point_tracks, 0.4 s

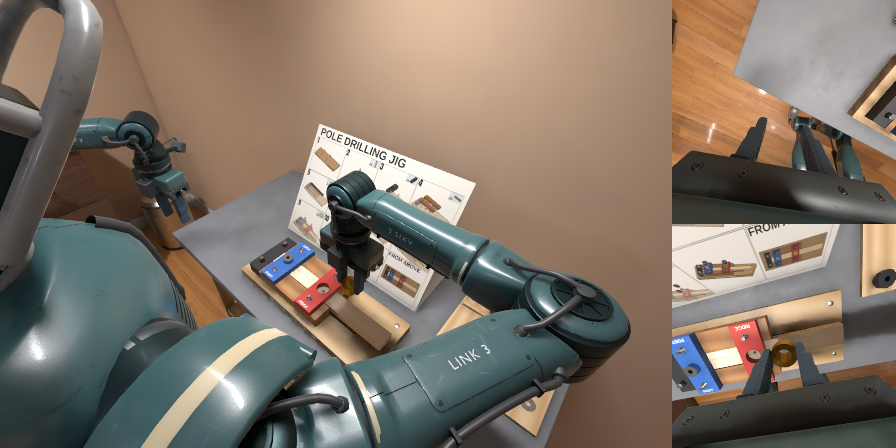R 28 113 629, 2 76 65, 73 43 -53, 32. L -379 -24 760, 2 75 66, 88 30 -37, 47. Base. Camera 618, -2 -75 -66
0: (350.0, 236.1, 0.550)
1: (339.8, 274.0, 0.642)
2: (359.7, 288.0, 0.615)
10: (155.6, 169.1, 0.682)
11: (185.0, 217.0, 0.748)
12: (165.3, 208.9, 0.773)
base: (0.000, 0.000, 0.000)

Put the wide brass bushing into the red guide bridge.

0: (317.7, 230.2, 0.576)
1: (317.4, 271.3, 0.660)
2: (324.3, 276.4, 0.649)
10: (155.5, 169.1, 0.682)
11: (184.9, 217.0, 0.748)
12: (165.3, 208.9, 0.773)
